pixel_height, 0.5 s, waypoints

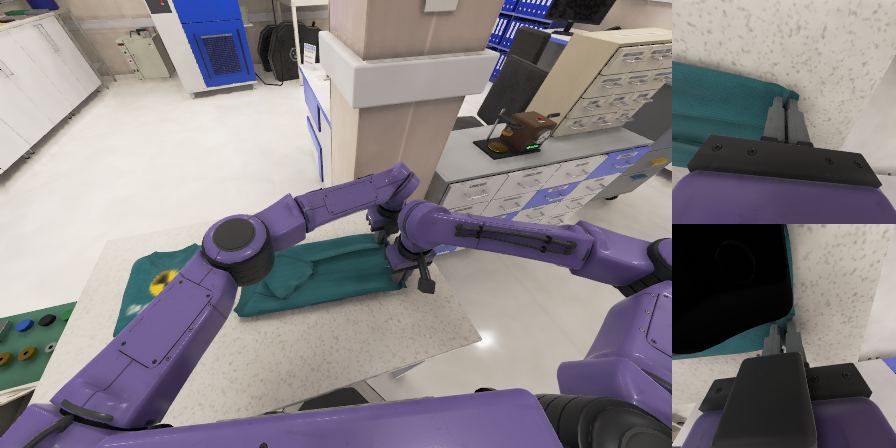R 161 522 267, 0 100 0, 97 0 25, 11. L 130 523 391, -1 100 5, 97 0 24, 7. Base. Head -5 50. Camera 539, 0 76 64, 100 0 0

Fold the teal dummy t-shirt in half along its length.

R397276014500500500495 L378237012500500500501 B500500500 E499500
